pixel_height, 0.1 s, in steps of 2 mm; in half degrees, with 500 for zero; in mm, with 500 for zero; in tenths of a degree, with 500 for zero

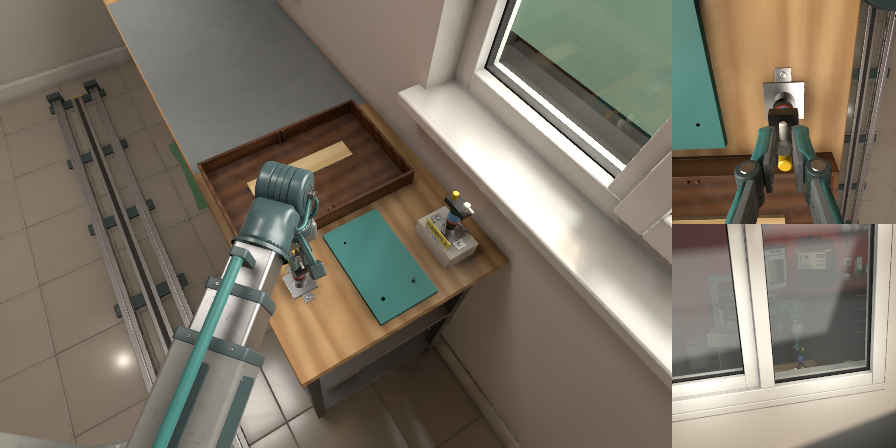R -78 732 373, 0 100 0, -86 0 -50, 13. Base. Camera 1659, -1 85 53, 100 1 0

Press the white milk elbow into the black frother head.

R297258463500500500487
